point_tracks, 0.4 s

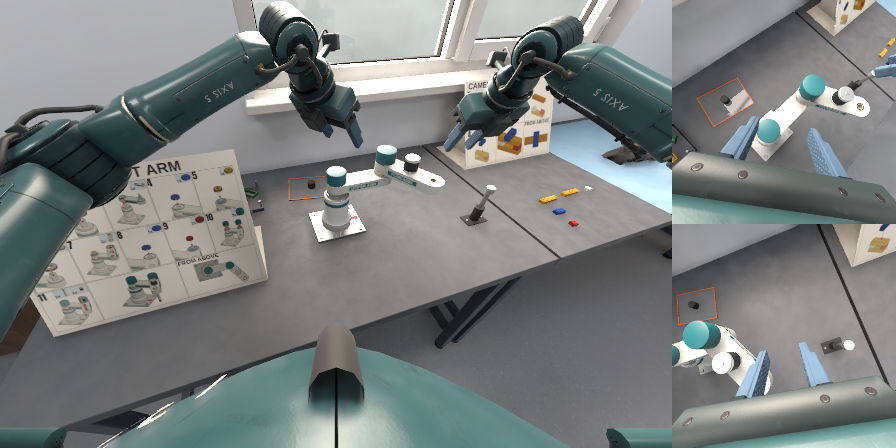R 277 -179 528, -8 32 94, 98 -14 13, 42. L 13 -184 490, 35 26 90, 79 43 -44, 67. Base. Head 0 45. Camera 496, 0 -71 -71
0: (498.2, 99.1, 0.414)
1: (446.2, 144.3, 0.524)
2: (471.4, 141.6, 0.532)
10: (316.9, 90.7, 0.382)
11: (358.8, 140.6, 0.471)
12: (325.3, 129.2, 0.509)
base: (0.000, 0.000, 0.000)
head: (0.001, 0.787)

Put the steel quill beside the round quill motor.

0: (531.5, 105.3, 0.444)
1: (479.1, 150.3, 0.552)
2: (504.4, 148.9, 0.555)
10: (316.9, 90.8, 0.382)
11: (358.7, 140.6, 0.471)
12: (325.3, 129.3, 0.509)
